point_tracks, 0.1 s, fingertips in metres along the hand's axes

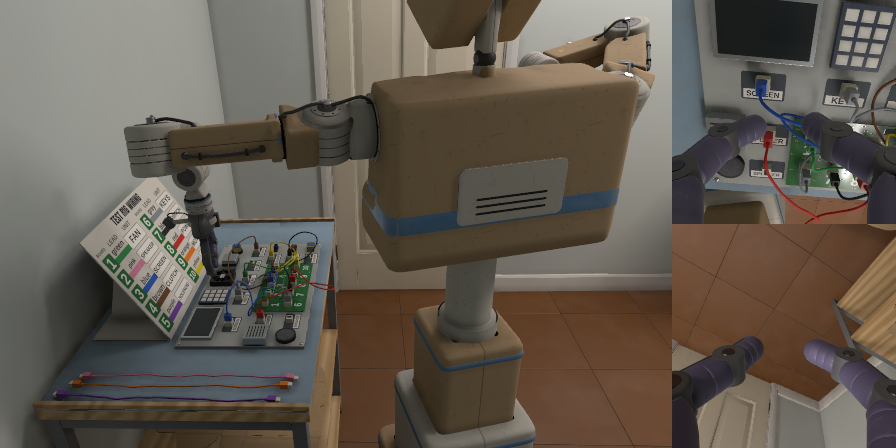R 461 -105 1374, -3 81 58, -89 24 -38, 26, tips 0 -21 146, 0 21 147. L -285 100 1210, 10 90 43, -7 -43 90, 22, tips 0 19 146, 0 -19 147. Base. Camera 772, -5 -89 -45
0: (520.1, 142.3, 1.304)
1: (516.0, 181.5, 1.383)
2: (502.8, 185.1, 1.365)
3 thumb: (0.000, -0.021, 0.146)
4 index: (0.000, 0.021, 0.147)
10: (201.7, 219.6, 1.158)
11: (213.7, 261.4, 1.229)
12: (211.3, 270.4, 1.191)
13 thumb: (0.000, 0.019, 0.146)
14 index: (0.000, -0.019, 0.147)
base: (0.000, 0.000, 0.000)

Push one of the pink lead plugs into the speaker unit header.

0: (520.2, 142.4, 1.304)
1: (516.1, 181.5, 1.383)
2: (502.8, 185.1, 1.365)
3 thumb: (0.000, -0.022, 0.146)
4 index: (0.000, 0.022, 0.147)
10: (195.3, 231.6, 1.113)
11: (193.9, 275.0, 1.180)
12: (191.8, 284.6, 1.143)
